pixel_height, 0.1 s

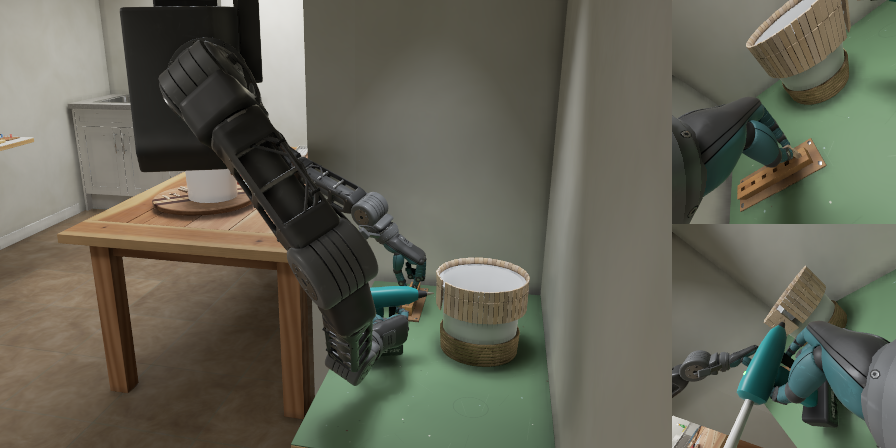R 87 608 1239, -17 7 98, 98 6 17, 34, tips 14 16 124, 14 84 125, 6 45 62, -10 43 56. L 174 660 1473, 0 100 -1, -97 0 26, 0, tips 15 -38 124, 16 -54 125, 6 -43 72, -10 -40 64. Camera 735, 0 31 95, 100 2 0

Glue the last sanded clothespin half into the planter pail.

R380310128500500500485t503511499i502488499m500500500r499501500 L408285081500500500501t502485495i502513495m500500497r500500497
